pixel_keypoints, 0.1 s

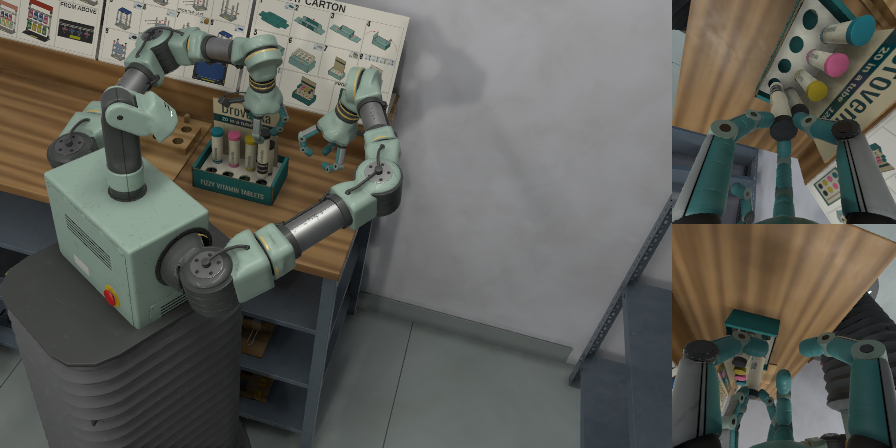R -41 -156 1703, -43 60 67, -47 49 -74, 37, tips 0 -27 132, 23 13 133, -23 13 133. L -176 -223 1732, -6 62 79, -71 -58 40, 26, tips 0 20 146, 18 -10 146, -20 -11 146. Base. Camera 1232, 11 -73 -68

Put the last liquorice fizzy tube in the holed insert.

R504349500489393502475410498t500500501i500500500m499500501 L426311503423361501432371505t500488494i484509491m516510492 B500500500
